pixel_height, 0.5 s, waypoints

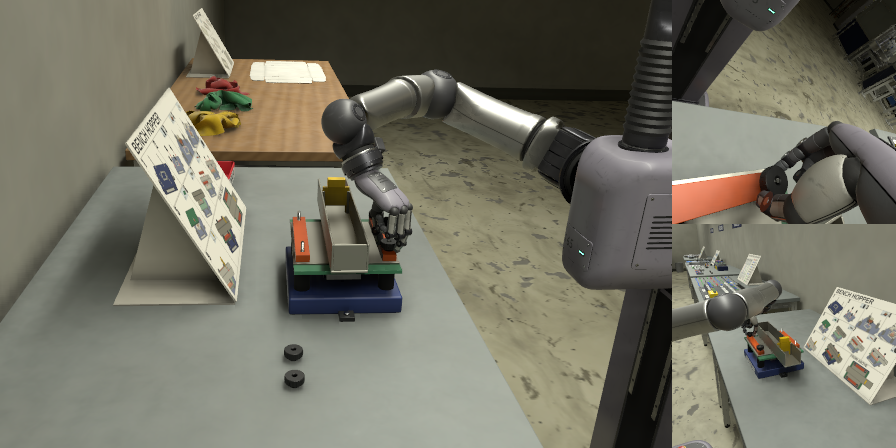R 99 413 937, 0 100 1, 72 1 -69, 10, tips 11 23 104, 13 55 105, 5 36 62, -9 34 55. Base. Camera 522, 1 38 92, 100 -4 0

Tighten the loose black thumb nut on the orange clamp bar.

R389241110500640501490t505530488i505470486m500500494r500500495 B500500500
